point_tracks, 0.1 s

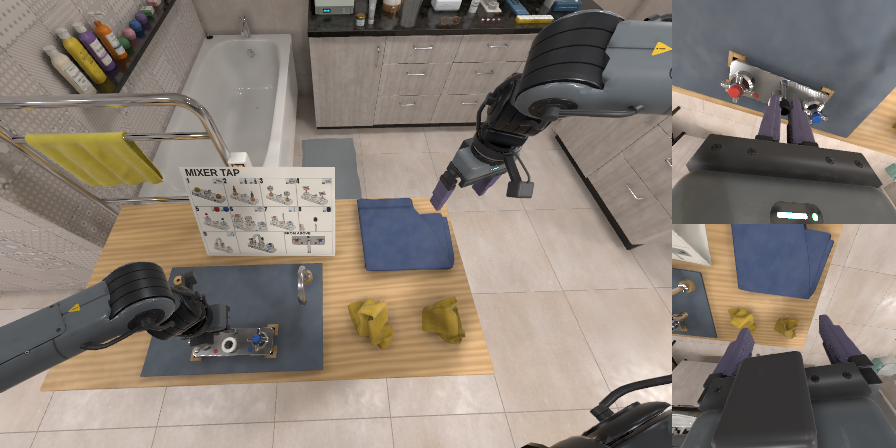R 256 -61 529, 0 49 87, 94 -31 17, 94. L -276 249 610, 0 48 87, 98 -18 10, 15. Base. Camera 1637, 0 -49 -87
0: (487.9, 151.6, 0.424)
1: (433.9, 201.8, 0.519)
2: (480.5, 186.0, 0.538)
10: (196.5, 318.7, 0.505)
11: (227.6, 324.8, 0.612)
12: (212.7, 328.1, 0.608)
base: (0.000, 0.000, 0.000)

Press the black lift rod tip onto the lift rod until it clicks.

0: (487.9, 151.6, 0.424)
1: (433.8, 201.8, 0.519)
2: (480.5, 186.0, 0.538)
10: (196.2, 318.7, 0.505)
11: (224.2, 325.5, 0.611)
12: (215.7, 327.3, 0.609)
